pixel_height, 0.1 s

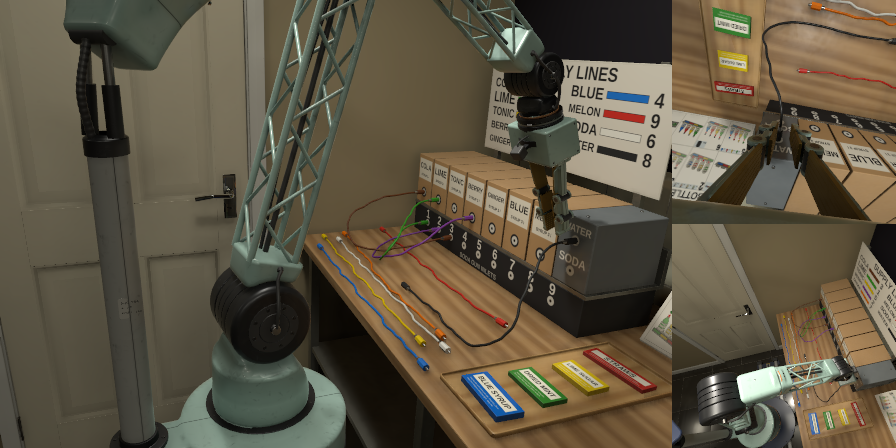R 503 363 1143, 33 94 13, -37 0 93, 25. Base. Camera 638, 1 32 95, 100 -2 0

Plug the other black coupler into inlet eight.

R540217278500484501500 B500500500
